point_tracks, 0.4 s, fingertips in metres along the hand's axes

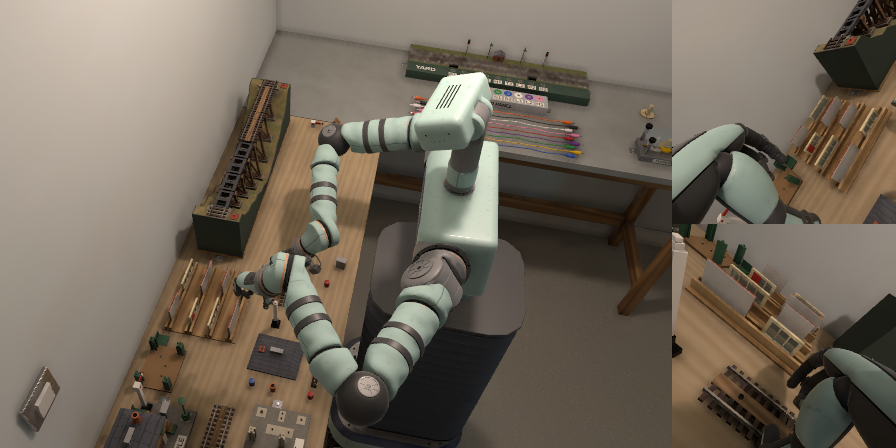R -148 151 1647, -10 76 64, -98 -17 6, 27, tips 13 12 90, 13 67 91, 6 36 63. L -188 167 1365, -7 64 76, 90 36 -23, 39, tips 13 -4 104, 13 -74 105, 5 -36 62. Base. Camera 1394, 7 -64 -76
0: (281.8, 246.2, 1.570)
1: (288.5, 280.8, 1.646)
2: (271.3, 277.6, 1.648)
3 thumb: (0.013, 0.012, 0.090)
4 index: (0.013, 0.067, 0.091)
5 middle: (0.006, 0.036, 0.063)
10: (248.6, 266.0, 1.273)
11: (262.2, 303.1, 1.358)
12: (239.2, 292.8, 1.371)
13 thumb: (0.013, -0.004, 0.104)
14 index: (0.013, -0.074, 0.105)
15 middle: (0.005, -0.036, 0.062)
base: (0.000, 0.000, 0.000)

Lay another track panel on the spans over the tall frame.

0: (281.9, 248.0, 1.575)
1: (288.6, 282.4, 1.651)
2: (271.3, 279.2, 1.654)
10: (248.6, 265.9, 1.273)
11: (262.3, 303.0, 1.358)
12: (239.2, 292.7, 1.371)
13 thumb: (0.013, -0.003, 0.104)
